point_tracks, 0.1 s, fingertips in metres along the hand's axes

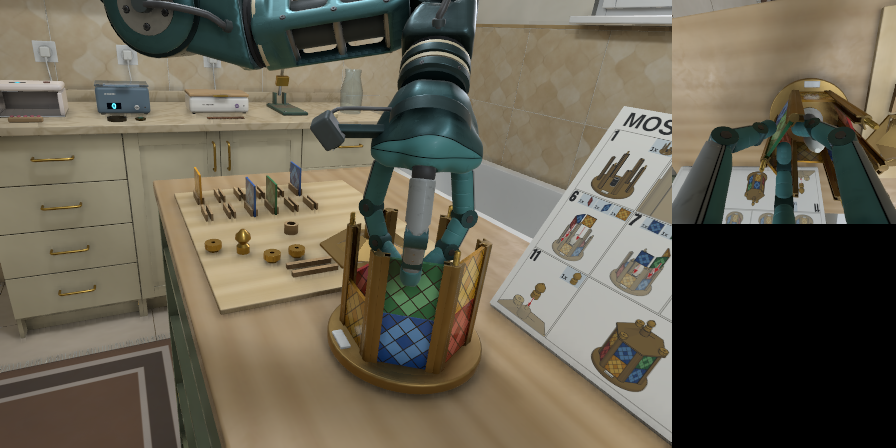R 71 35 419, -6 95 32, 18 -30 94, 23, tips 0 -19 153, 17 10 152, -17 10 153. Base. Camera 324, 7 -92 -39
0: (426.6, 131.0, 0.380)
1: (409.9, 269.3, 0.399)
2: (411.0, 252.1, 0.438)
3 thumb: (0.000, -0.019, 0.153)
4 index: (0.017, 0.010, 0.152)
5 middle: (-0.017, 0.010, 0.153)
base: (0.000, 0.000, 0.000)

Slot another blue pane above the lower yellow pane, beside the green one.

0: (430.9, 93.5, 0.372)
1: (414.0, 236.5, 0.390)
2: (414.3, 222.4, 0.429)
3 thumb: (0.000, -0.018, 0.153)
5 middle: (-0.016, 0.009, 0.152)
